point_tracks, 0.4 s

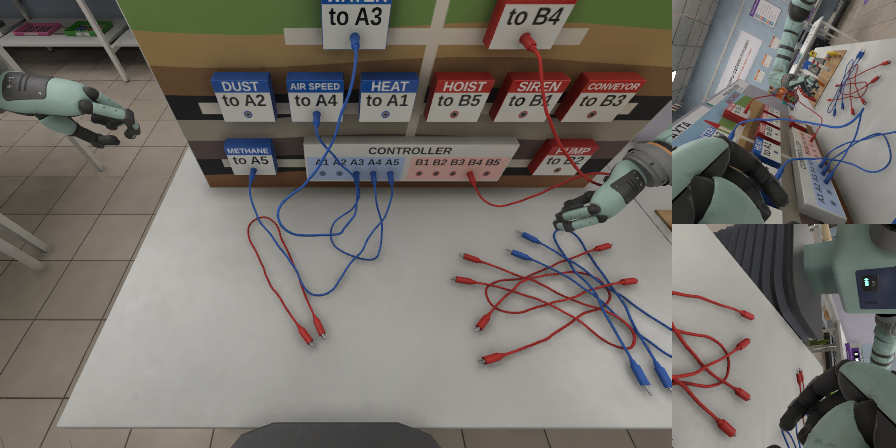R 367 -10 483, -40 29 87, -69 54 -49, 7, tips 15 25 90, 15 54 92, 5 37 62. L -277 -112 385, 32 29 90, -94 23 26, 7, tips 14 -25 90, 15 -53 92, 5 -36 62. Base. Head 0 41. Camera 506, 0 -60 -80
0: (651.2, 189.0, 0.379)
1: (556.9, 212.8, 0.490)
2: (551.8, 221.4, 0.477)
3: (0.015, 0.025, 0.090)
4: (0.015, 0.054, 0.092)
5: (0.005, 0.037, 0.062)
10: (5.6, 69.4, 0.277)
11: (119.5, 142.0, 0.388)
12: (134.8, 135.7, 0.381)
13: (0.014, -0.025, 0.090)
14: (0.015, -0.053, 0.092)
15: (0.005, -0.036, 0.062)
base: (0.000, 0.000, 0.000)
head: (-0.001, 0.721)

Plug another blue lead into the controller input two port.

0: (635.6, 202.1, 0.444)
1: (555.0, 218.2, 0.557)
2: (551.1, 227.3, 0.544)
3: (0.014, 0.026, 0.090)
4: (0.015, 0.053, 0.091)
5: (0.005, 0.036, 0.062)
10: (6.0, 69.4, 0.277)
11: (119.8, 141.9, 0.389)
12: (135.1, 135.6, 0.382)
15: (0.005, -0.037, 0.062)
head: (0.002, 0.721)
